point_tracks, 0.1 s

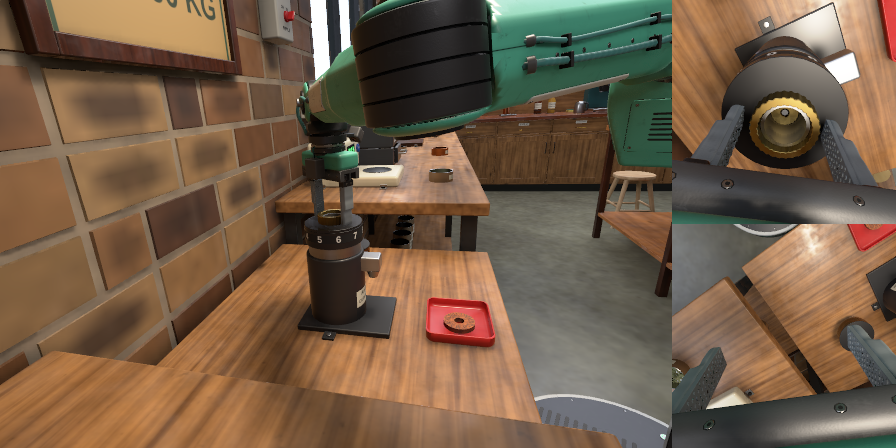R 292 -333 821, 7 95 31, -61 29 -74, 110. L -7 -19 708, 6 95 32, 66 20 -72, 70. Camera 429, -6 -95 -32
0: (467.0, 15.4, 0.783)
1: (473.8, 75.7, 0.869)
2: (453.8, 74.9, 0.773)
10: (327.4, 150.8, 0.670)
11: (347.3, 217.4, 0.676)
12: (316.9, 209.0, 0.741)

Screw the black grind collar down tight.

0: (467.0, 15.5, 0.784)
1: (473.7, 75.8, 0.870)
2: (453.8, 75.0, 0.773)
10: (327.7, 151.2, 0.671)
11: (347.9, 217.7, 0.677)
12: (317.0, 209.4, 0.741)
